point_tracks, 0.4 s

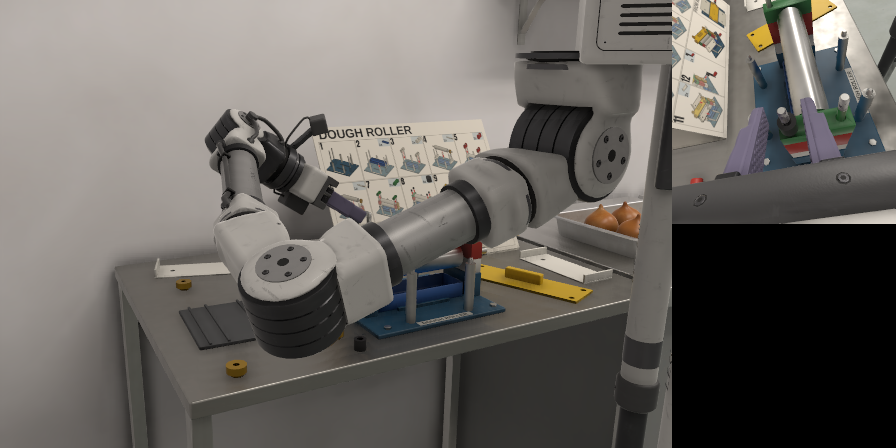R 24 -20 1016, 74 45 50, 45 23 -86, 31. Base. Camera 400, 0 -97 -25
0: (290.8, 173.4, 0.955)
1: (342.6, 207.0, 1.038)
2: (357.6, 213.9, 0.994)
base: (0.000, 0.000, 0.000)

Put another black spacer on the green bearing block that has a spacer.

0: (266.1, 157.4, 0.932)
1: (319.3, 198.0, 1.012)
2: (323.8, 214.9, 0.970)
